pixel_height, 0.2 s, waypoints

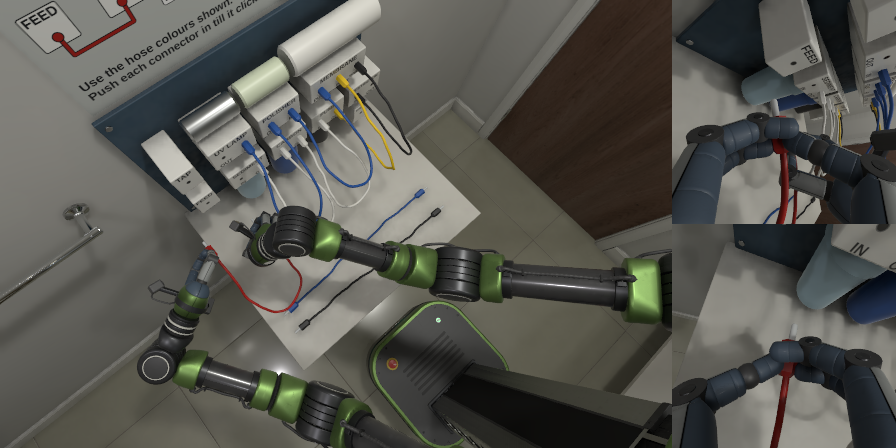R -171 841 236, -32 79 52, 53 -30 79, 0, tips 0 -9 130, 12 -2 128, -12 15 132. L -258 789 172, 15 31 94, 54 -82 18, 0, tips 0 7 128, 12 2 127, -12 -15 132. Base. Camera 991, 2 96 29, 100 -2 0

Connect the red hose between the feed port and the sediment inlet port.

R254206192498502500500t500504499i500500499m500484489 L217230202502503499500t500489495i500505495m500524481 B500500500
